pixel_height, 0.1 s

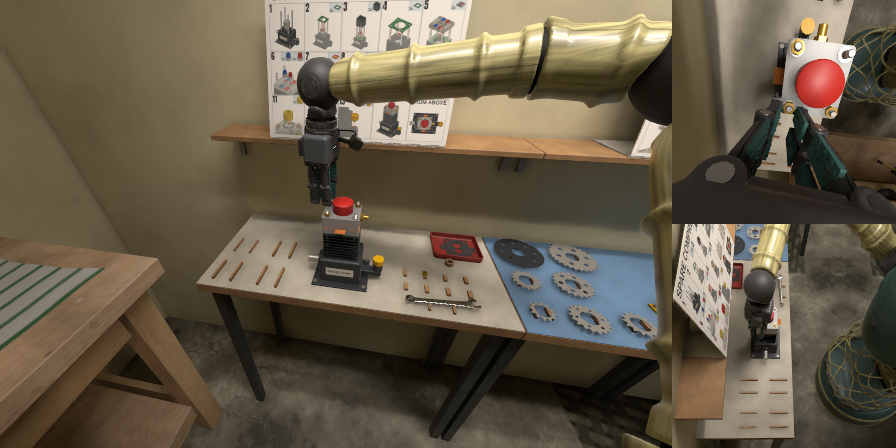R -30 288 536, -1 100 0, -34 0 -94, 18. Camera 509, 0 57 82, 100 0 0

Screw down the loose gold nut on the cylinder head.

R322196220500453500500
